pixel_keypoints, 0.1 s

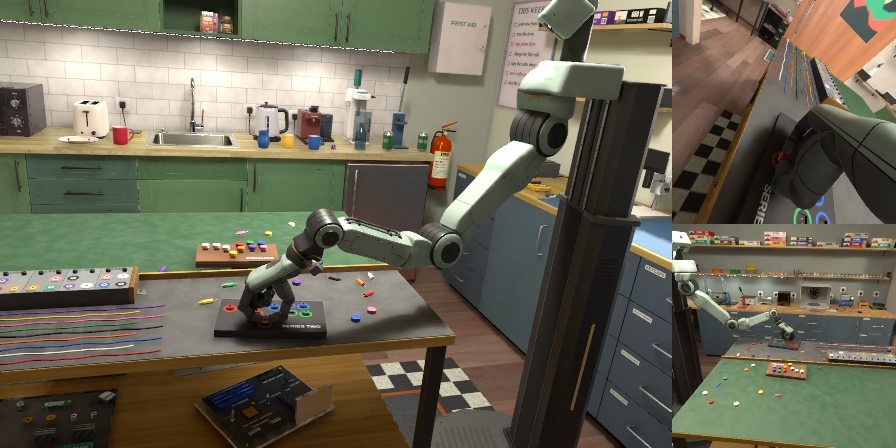R -165 225 1202, -7 95 31, -100 -7 -3, 3, tips 22 39 129, 24 69 130, 8 54 76, -13 52 68. Base. Camera 630, 7 -95 -31

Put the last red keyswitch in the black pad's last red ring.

R430574501431645501424644501t500504498i501496498m500499501r500500500 B500500500
